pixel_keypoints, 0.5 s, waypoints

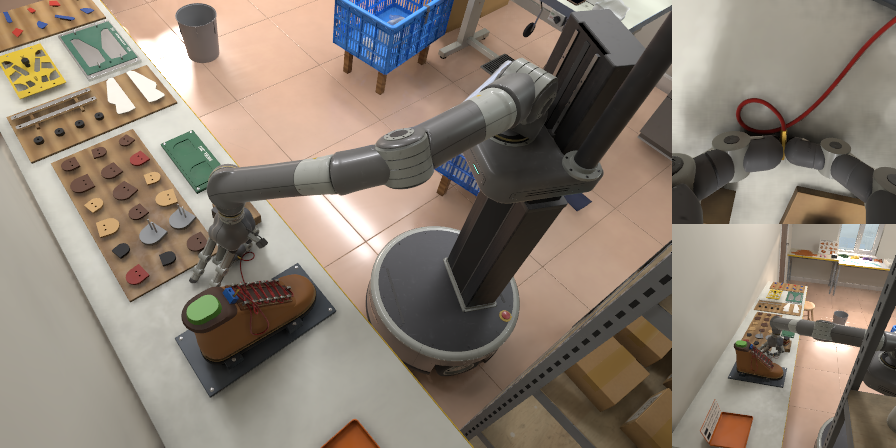R -264 86 1293, -9 61 79, -59 60 -54, 0, tips 0 -13 157, 30 124 158, 0 11 160, -30 121 160. Base. Camera 1128, 5 -57 -82

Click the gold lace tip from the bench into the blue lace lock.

R397507501402546499399551503t500501500i500497503m500494498r500499501 B500500500
